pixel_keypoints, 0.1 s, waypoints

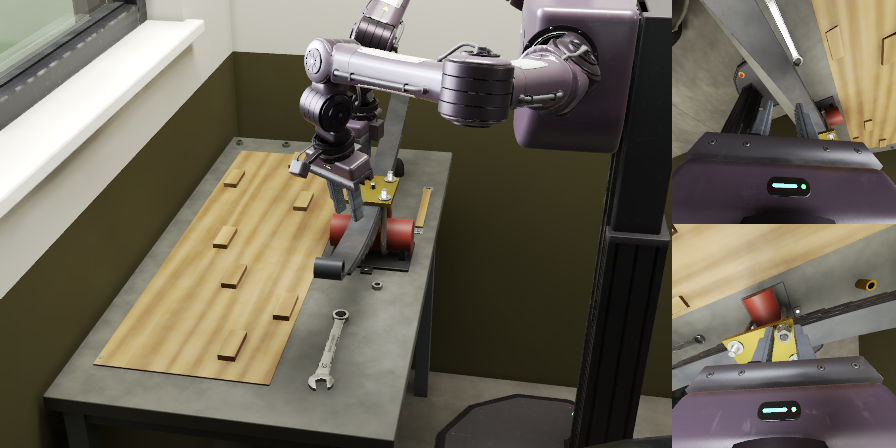R 52 -114 1912, 1 88 48, 44 -43 79, 28. L 22 -25 1584, 18 77 61, -70 -34 63, 32. Base. Camera 988, -1 -88 -48

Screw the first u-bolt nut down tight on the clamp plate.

R524337500527424499520411501 L499392500 B500500500
